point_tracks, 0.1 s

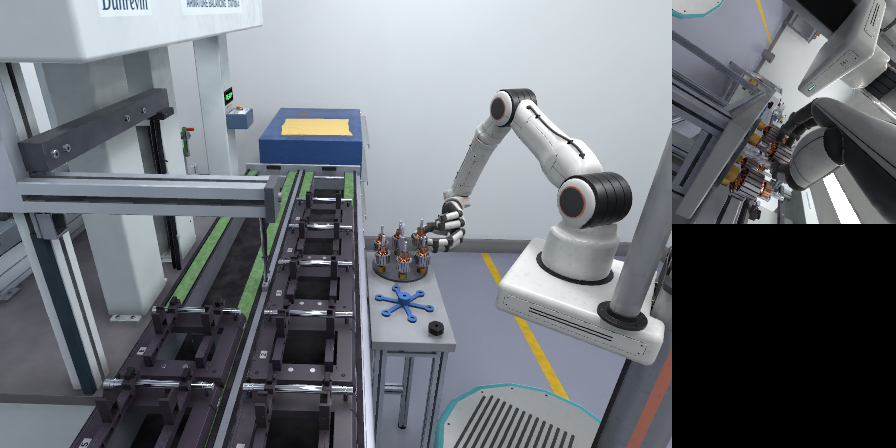R 268 47 1346, -87 25 -42, 49 39 -78, 38, tips 22 37 176, 34 97 178, 8 97 178, -14 61 79, -31 60 72. Base. Camera 1494, 1 -90 -44
0: (452.1, 228.5, 1.396)
1: (416.3, 234.5, 1.369)
2: (428.5, 242.4, 1.323)
3: (0.022, 0.037, 0.176)
4: (0.034, 0.097, 0.178)
5: (0.008, 0.097, 0.178)
6: (-0.014, 0.061, 0.079)
7: (-0.031, 0.060, 0.072)
base: (0.000, 0.000, 0.000)

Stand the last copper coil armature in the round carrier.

0: (451.8, 230.3, 1.398)
1: (417.6, 237.0, 1.365)
2: (426.6, 242.9, 1.331)
3: (0.022, 0.069, 0.166)
4: (0.032, 0.081, 0.174)
5: (0.008, 0.079, 0.172)
6: (-0.014, 0.062, 0.079)
7: (-0.031, 0.059, 0.073)
